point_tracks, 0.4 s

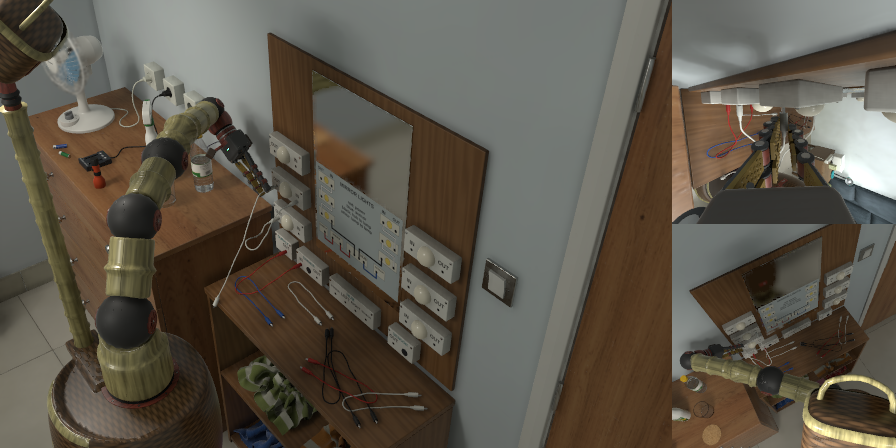R -214 -110 2132, 57 82 -3, 41 -32 -85, 10. Base. Camera 1513, 0 -80 -60
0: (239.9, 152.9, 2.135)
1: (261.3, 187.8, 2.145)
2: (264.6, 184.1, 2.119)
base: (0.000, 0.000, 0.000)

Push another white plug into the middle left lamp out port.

0: (242.1, 152.1, 2.139)
1: (264.4, 186.0, 2.144)
2: (266.6, 183.5, 2.127)
